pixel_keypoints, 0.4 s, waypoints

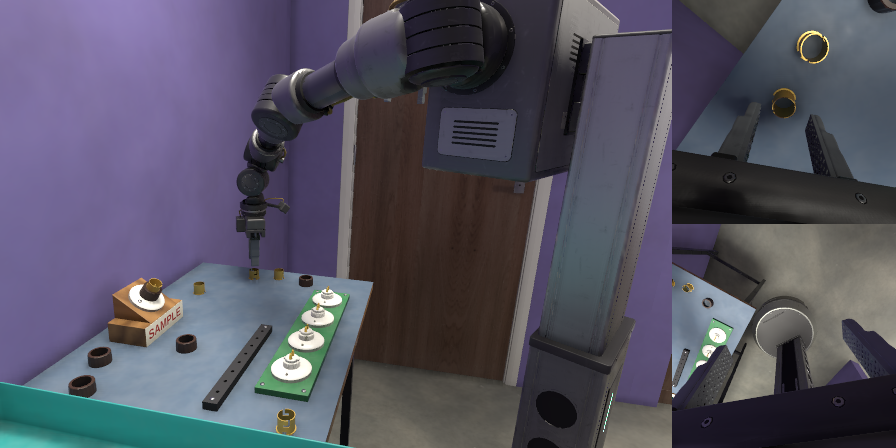R 189 -345 1182, -4 96 26, 84 -10 53, 110. L -219 90 1143, -4 96 26, 28 26 -92, 46. Camera 453, 4 -96 -26

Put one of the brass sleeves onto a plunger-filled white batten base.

R571243501549310499585314501 L417488502419559502416547502
